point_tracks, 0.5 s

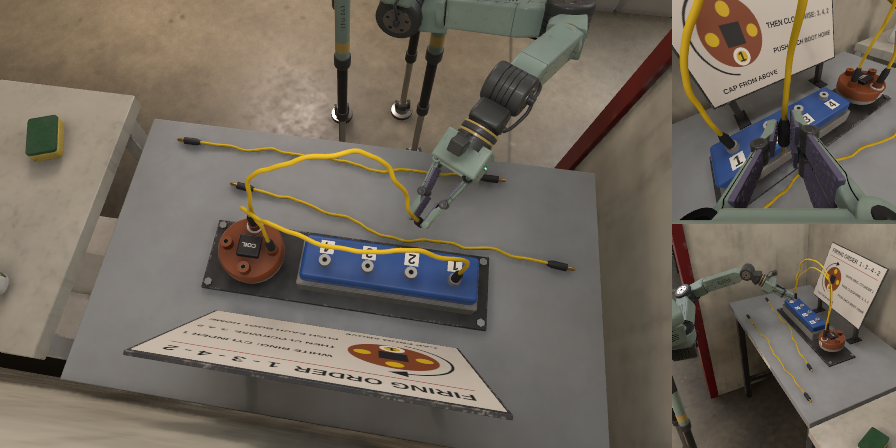R 150 -16 803, -52 82 22, -75 -57 35, 15. Base. Camera 922, -2 -38 -93
0: (462.6, 154.5, 0.776)
1: (430.2, 219.6, 0.797)
2: (413.9, 208.3, 0.809)
base: (0.000, 0.000, 0.000)

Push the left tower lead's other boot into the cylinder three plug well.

0: (417.9, 184.8, 0.811)
1: (383.3, 243.5, 0.794)
2: (373.7, 237.0, 0.798)
